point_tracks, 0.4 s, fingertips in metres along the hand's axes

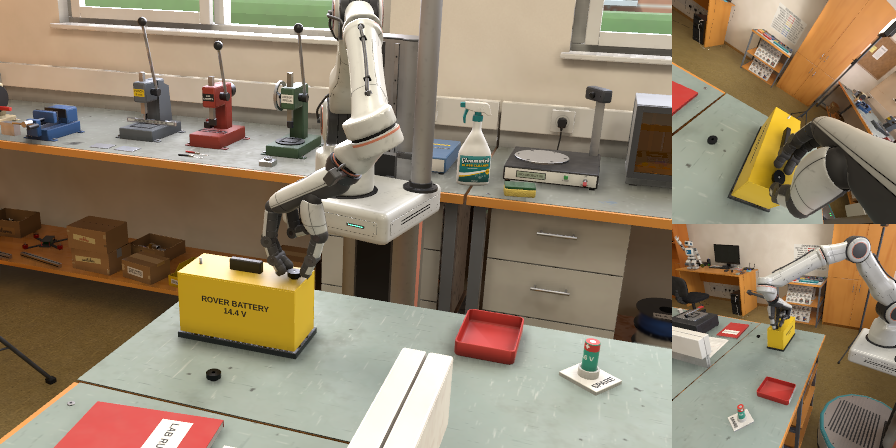R -74 75 1367, -3 95 31, -88 -17 44, 24, tips 22 45 176, 34 89 178, 9 90 178, -14 60 82, -32 58 74. Base. Camera 686, 2 -94 -33
0: (294.9, 200.7, 1.329)
1: (304.8, 266.7, 1.357)
2: (283.9, 262.0, 1.376)
3 thumb: (0.022, 0.045, 0.176)
4 index: (0.034, 0.089, 0.178)
5 middle: (0.009, 0.090, 0.178)
6 ring: (-0.014, 0.060, 0.082)
7 little: (-0.032, 0.058, 0.074)
base: (0.000, 0.000, 0.000)

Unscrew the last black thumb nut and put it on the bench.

0: (293.6, 202.3, 1.327)
1: (295.1, 270.6, 1.344)
2: (291.2, 261.0, 1.387)
3 thumb: (0.021, 0.043, 0.176)
6 ring: (-0.015, 0.058, 0.092)
7 little: (-0.030, 0.056, 0.084)
